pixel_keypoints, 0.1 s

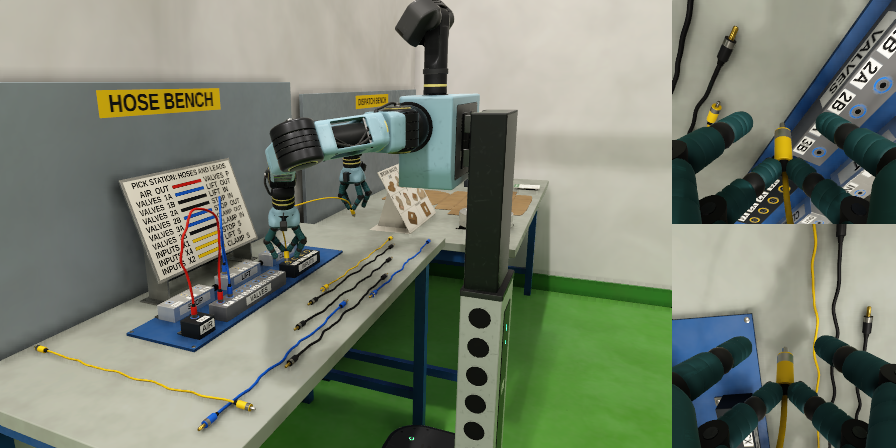R 61 -67 1802, 6 95 32, 87 11 -48, 40, tips 19 -29 131, 19 28 131, -19 10 131, -19 -9 131. L -137 72 1437, 1 90 44, -100 3 -6, 41, tips 19 29 131, 19 -28 131, -19 -9 131, -19 9 131. Base. Camera 574, -2 -97 -25

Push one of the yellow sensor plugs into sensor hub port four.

R508403482505453487517455488i500499500m500483492r500517492 L444468514432527510453524522i500500500m500517491r500484492 B500500500
